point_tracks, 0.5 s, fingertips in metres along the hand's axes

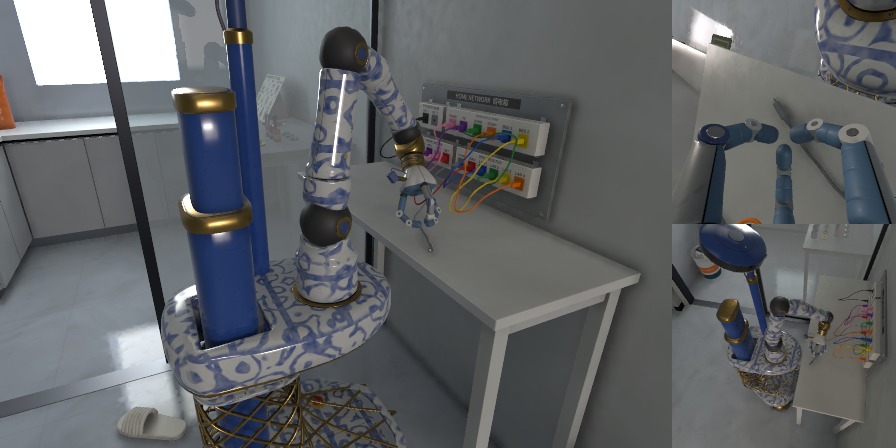R 217 5 1008, 14 96 -25, -17 27 95, 15, tips 0 -16 133, 14 8 133, -13 8 133. Base. Camera 443, -1 -92 -39
0: (415.3, 178.8, 1.038)
1: (427.2, 222.9, 0.992)
2: (421.9, 226.7, 1.025)
3 thumb: (0.000, -0.016, 0.133)
4 index: (0.014, 0.008, 0.133)
5 middle: (-0.013, 0.008, 0.133)
base: (0.000, 0.000, 0.000)

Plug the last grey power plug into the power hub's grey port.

0: (415.8, 191.4, 1.041)
1: (428.1, 236.0, 0.994)
2: (422.6, 239.4, 1.028)
3 thumb: (0.000, -0.015, 0.133)
5 middle: (-0.014, 0.008, 0.133)
